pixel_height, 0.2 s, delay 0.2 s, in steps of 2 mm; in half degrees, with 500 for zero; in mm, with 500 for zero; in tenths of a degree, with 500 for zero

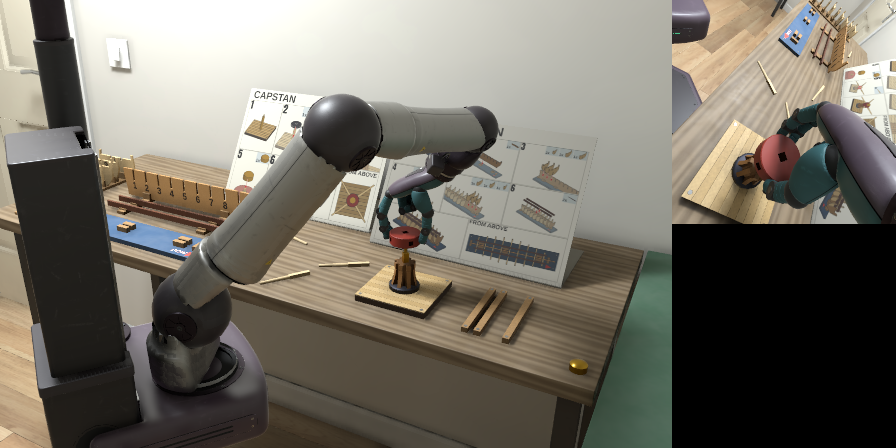R 124 513 1139, 1 100 -1, -87 1 49, 51, tips 15 13 124, 24 80 126, 6 79 125, -10 42 56, -22 42 51. Base. Camera 1439, 0 40 92, 100 1 0

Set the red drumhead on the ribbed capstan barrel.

R405239457500500501485t501518497i499491499m500491498r500500500l501499500 B500500500
